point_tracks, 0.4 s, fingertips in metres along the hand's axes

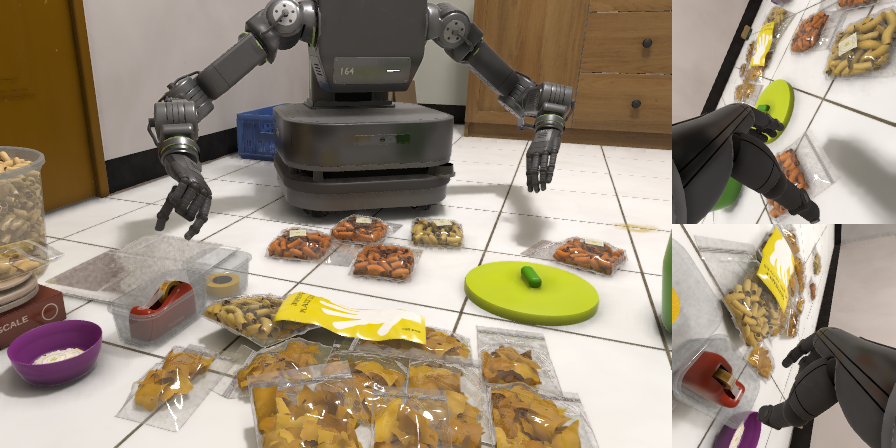R -251 8 834, -37 90 -25, 84 21 -50, 34, tips 13 8 104, 13 71 105, 6 38 57, -9 34 51, -19 34 45. L 453 -90 1184, 17 97 17, 63 -24 74, 81, tips 13 10 103, 18 -89 104, 3 -90 105, -10 -90 102, -24 -88 86. Camera 428, 0 -95 -32
0: (207.1, 161.1, 0.864)
1: (162.5, 224.3, 0.848)
2: (186.6, 231.6, 0.821)
3 thumb: (0.013, 0.008, 0.104)
4 index: (0.013, 0.071, 0.105)
5 middle: (0.006, 0.038, 0.057)
6 ring: (-0.009, 0.034, 0.051)
7 little: (-0.019, 0.034, 0.045)
10: (534.0, 128.1, 1.163)
11: (547.4, 178.2, 1.221)
12: (531.5, 186.7, 1.147)
13 thumb: (0.013, 0.010, 0.103)
14 index: (0.018, -0.089, 0.104)
15 middle: (0.003, -0.090, 0.105)
16 ring: (-0.010, -0.090, 0.102)
17 little: (-0.024, -0.088, 0.086)

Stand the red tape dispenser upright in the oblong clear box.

0: (216.1, 140.6, 0.872)
1: (172.8, 203.2, 0.855)
2: (196.2, 209.5, 0.830)
3 thumb: (0.013, 0.009, 0.104)
4 index: (0.013, 0.070, 0.105)
5 middle: (0.006, 0.037, 0.063)
6 ring: (-0.009, 0.034, 0.054)
7 little: (-0.018, 0.033, 0.049)
10: (533.9, 128.1, 1.163)
11: (547.3, 178.2, 1.221)
12: (531.5, 186.7, 1.147)
